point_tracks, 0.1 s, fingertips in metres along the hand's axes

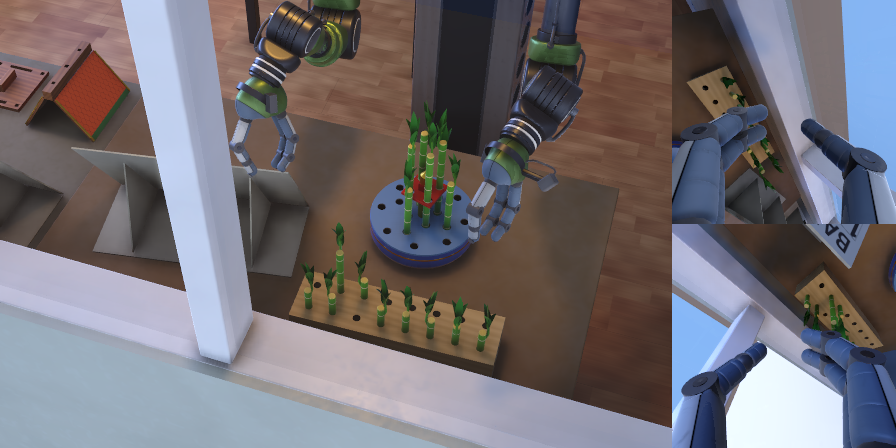R -122 -104 1729, 4 92 38, 85 -23 47, 34, tips 0 -26 146, 12 25 147, -12 25 147. L 233 11 1579, -26 90 34, -62 11 -77, 34, tips 0 26 145, 12 -24 146, -12 -25 147. Base. Camera 1602, -2 -65 -76
0: (259.9, 95.5, 1.683)
1: (250.5, 166.1, 1.716)
2: (278.2, 159.9, 1.741)
3 thumb: (0.000, -0.026, 0.146)
4 index: (0.012, 0.025, 0.147)
5 middle: (-0.012, 0.025, 0.147)
10: (506.8, 159.6, 1.539)
11: (473.9, 231.9, 1.559)
12: (491.2, 227.8, 1.600)
13 thumb: (0.000, 0.026, 0.145)
14 index: (0.012, -0.024, 0.146)
15 middle: (-0.012, -0.025, 0.147)
base: (0.000, 0.000, 0.000)

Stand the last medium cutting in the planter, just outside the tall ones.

0: (260.9, 97.2, 1.683)
1: (251.7, 167.6, 1.717)
2: (279.4, 161.1, 1.742)
10: (506.7, 160.1, 1.539)
11: (473.8, 232.3, 1.559)
12: (491.0, 228.3, 1.601)
14 index: (0.012, -0.025, 0.146)
15 middle: (-0.012, -0.025, 0.146)
